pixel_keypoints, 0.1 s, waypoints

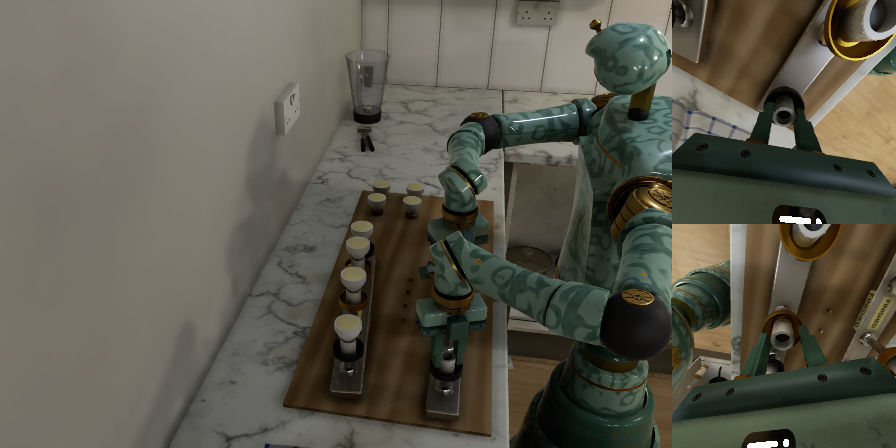R 241 98 1365, 1 86 51, -97 14 -21, 40. L 197 237 1184, 2 86 51, 99 -10 14, 28. Base. Camera 1821, -1 -86 -51

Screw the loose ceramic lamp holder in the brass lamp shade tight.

R621495501623560511608581491 L614616499621703488598692508 B500501500
